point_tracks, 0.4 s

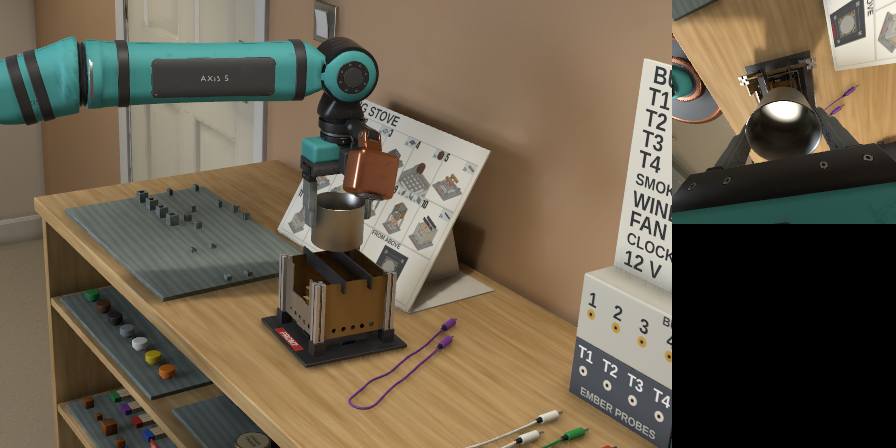R 3 -15 1656, -4 93 37, 89 -13 43, 82. Base. Camera 795, 4 -93 -36
0: (340.4, 137.5, 1.612)
1: (306.9, 217.4, 1.634)
2: (366.7, 208.7, 1.678)
base: (0.000, 0.000, 0.000)

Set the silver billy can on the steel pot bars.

0: (342.4, 143.1, 1.612)
1: (312.2, 222.2, 1.638)
2: (365.3, 214.7, 1.676)
